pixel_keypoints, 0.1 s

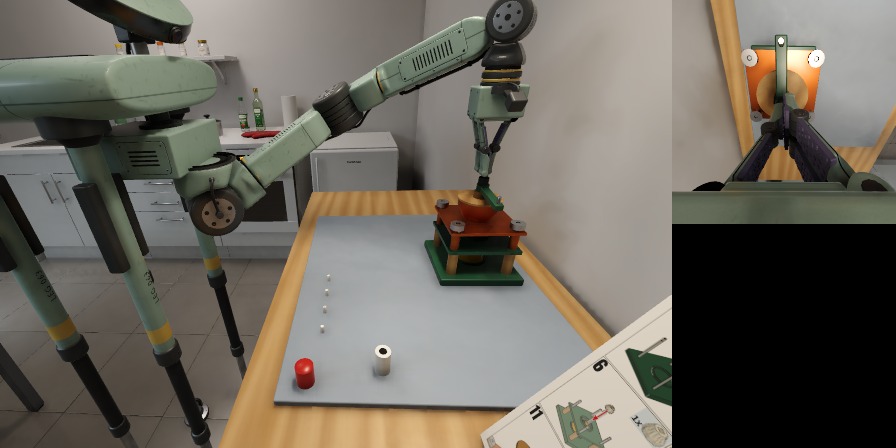R 298 -116 611, 4 89 45, -100 2 6, 0. Base. Camera 429, -4 -89 -45

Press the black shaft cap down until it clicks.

R657327509653421508640421509 B500500500
